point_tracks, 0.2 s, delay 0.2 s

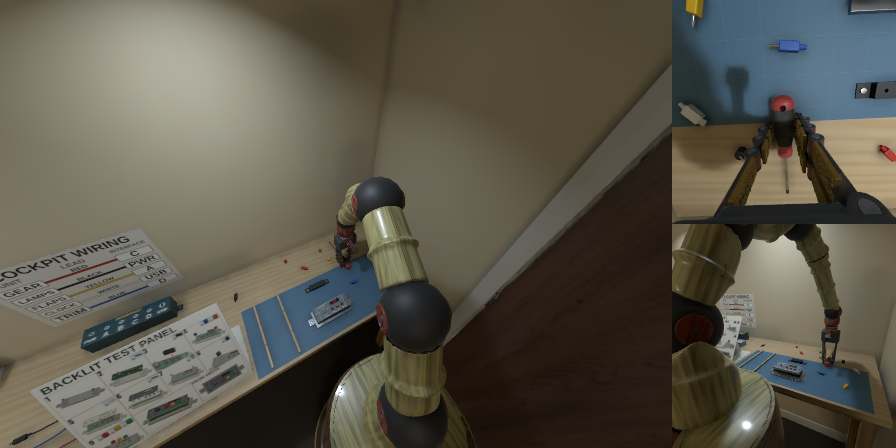R 39 174 1092, -1 70 71, -87 34 -35, 32. Base. Camera 1771, 0 -71 -71
0: (344.0, 243.0, 1.006)
1: (347.6, 256.7, 1.101)
2: (338.4, 260.9, 1.083)
base: (0.000, 0.000, 0.000)

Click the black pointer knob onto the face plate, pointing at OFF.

0: (343.8, 242.7, 1.007)
1: (348.4, 256.2, 1.102)
2: (337.5, 261.1, 1.081)
